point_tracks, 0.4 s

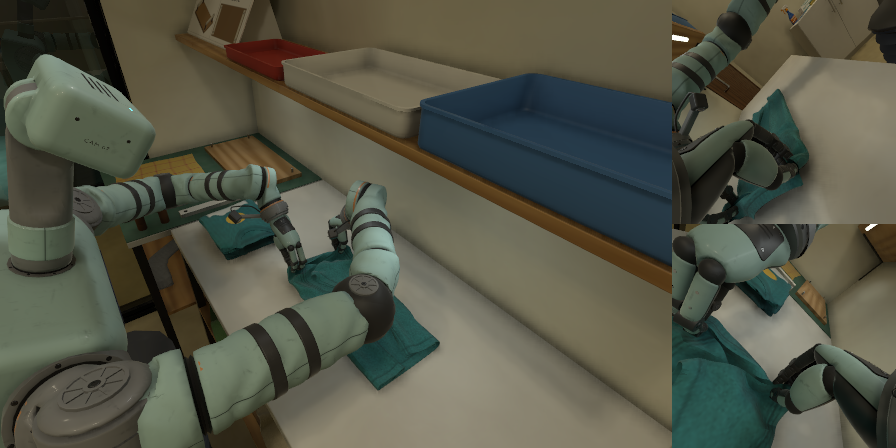R 9 59 922, 2 83 56, -45 -49 75, 1, tips 13 34 103, 17 47 105, 3 47 105. L -99 96 873, 10 86 50, -66 -32 68, 0, tips 13 -35 103, 17 -48 104, 4 -48 104. Base. Camera 609, -1 -82 -57
0: (337.8, 204.6, 0.855)
1: (340.6, 249.8, 0.914)
2: (336.7, 245.2, 0.930)
3: (0.013, 0.034, 0.103)
4: (0.017, 0.047, 0.105)
5: (0.003, 0.047, 0.105)
10: (282.4, 219.5, 0.813)
11: (288.9, 263.4, 0.880)
12: (294.2, 266.9, 0.866)
13: (0.013, -0.035, 0.103)
14: (0.017, -0.048, 0.104)
15: (0.004, -0.048, 0.104)
base: (0.000, 0.000, 0.000)

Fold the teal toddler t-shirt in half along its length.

0: (343.5, 199.4, 0.825)
1: (344.9, 245.4, 0.888)
2: (340.7, 240.7, 0.903)
3: (0.014, 0.042, 0.100)
4: (0.017, 0.040, 0.102)
5: (0.004, 0.045, 0.104)
10: (284.0, 213.9, 0.785)
11: (292.0, 259.1, 0.853)
12: (297.4, 262.6, 0.839)
13: (0.014, -0.042, 0.100)
14: (0.017, -0.042, 0.102)
15: (0.004, -0.046, 0.104)
